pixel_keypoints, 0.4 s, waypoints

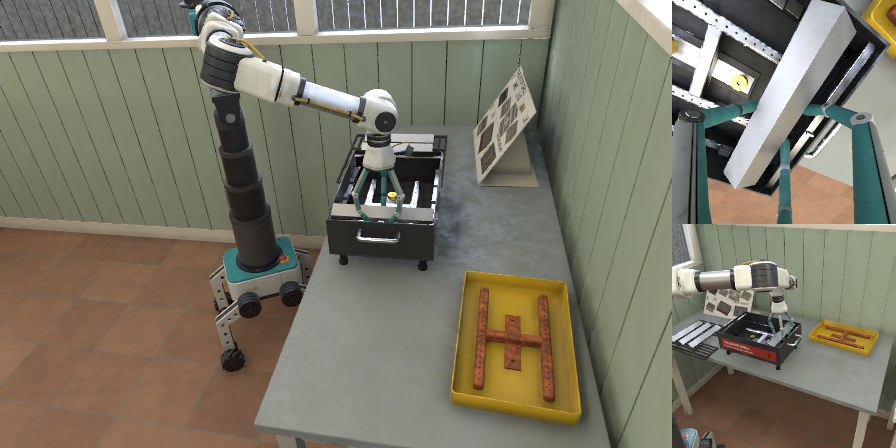R 117 -22 1344, 6 86 50, -22 50 -84, 67, tips 0 -48 199, 30 19 199, -30 19 199. Base. Camera 908, -9 -82 -57

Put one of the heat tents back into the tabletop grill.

R542441514545491508542510519t500523497i495484497m505484498 B500500500
